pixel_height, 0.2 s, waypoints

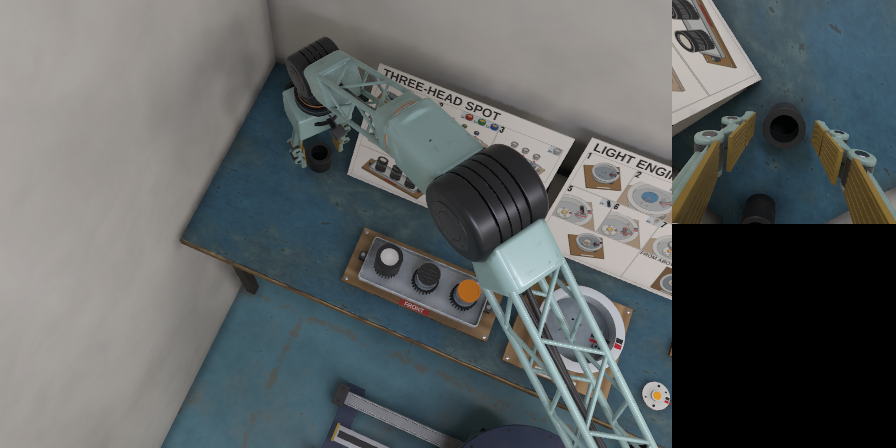R -28 1344 641, 0 100 0, -90 0 -44, 80. Base. Camera 1412, 1 95 32, 100 -1 0

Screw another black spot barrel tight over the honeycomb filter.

R318151055500500500500 B500500500
